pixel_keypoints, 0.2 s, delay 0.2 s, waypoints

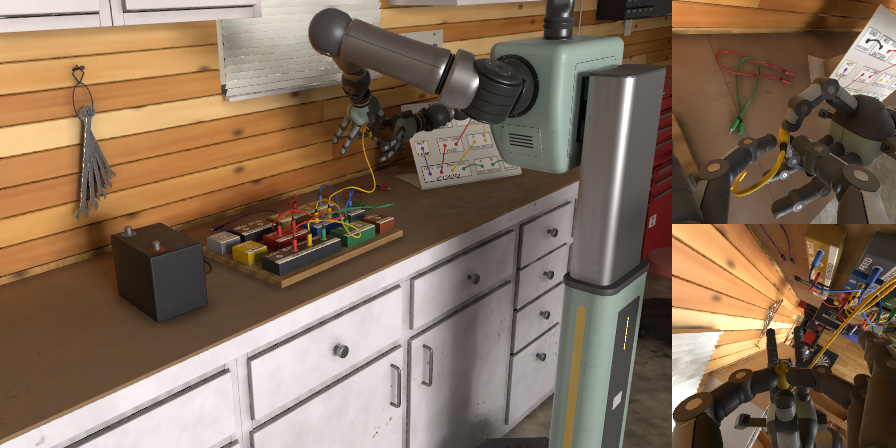R 102 -258 1983, -88 31 -35, 46 72 -52, 6, tips 0 -14 129, 23 77 146, 0 9 130, -23 78 145. L 97 -271 1963, 19 46 87, 86 -51 8, 14, tips 0 17 144, 23 -102 130, 0 -15 146, -23 -102 130. Base. Camera 658, -2 -94 -33

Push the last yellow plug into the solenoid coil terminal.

R568353500532365499534370501t500505497i500500500m500493496r500499499 L526323500536357499528364500t500496501i500499499m500503501r500500500 B500500500
